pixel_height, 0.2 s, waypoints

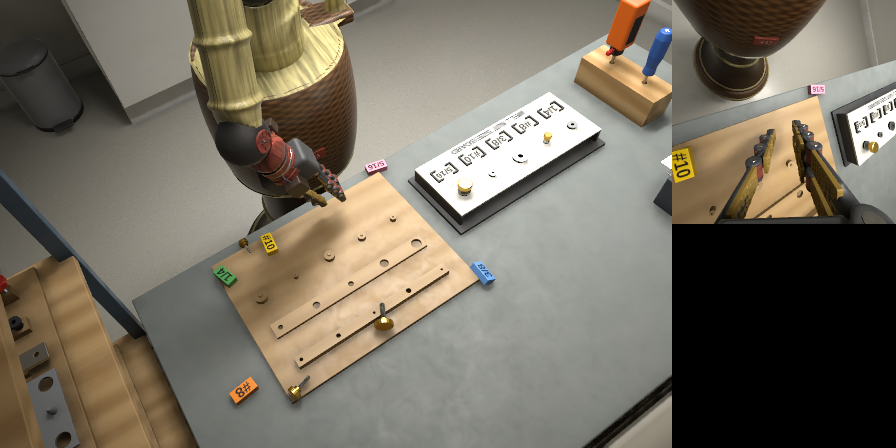R -94 812 649, 35 89 30, 86 -43 26, 27. Base. Camera 891, -8 81 58, 100 9 0

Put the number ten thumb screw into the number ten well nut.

R253219065452479511500 B500501500
